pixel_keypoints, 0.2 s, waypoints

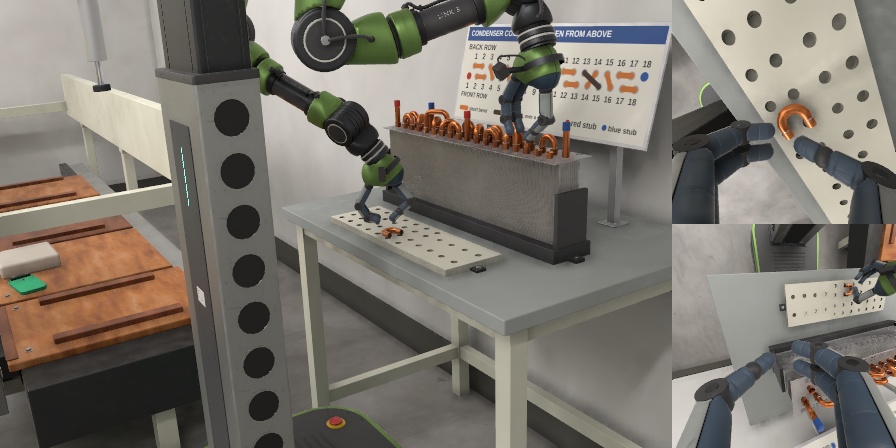R 327 -165 1265, -8 84 54, -46 -51 72, 18, tips 0 -18 145, 12 17 146, -12 17 147. L 109 -4 1596, 7 95 30, 99 -4 -12, 18, tips 0 18 129, 12 -17 130, -12 -17 130. Base. Camera 522, -7 -95 -29

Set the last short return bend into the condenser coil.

R699261500690364501678352498t500500500i500500499m500499500 L545423502556502502539502502t500500500i500499500m500499500 B500500500
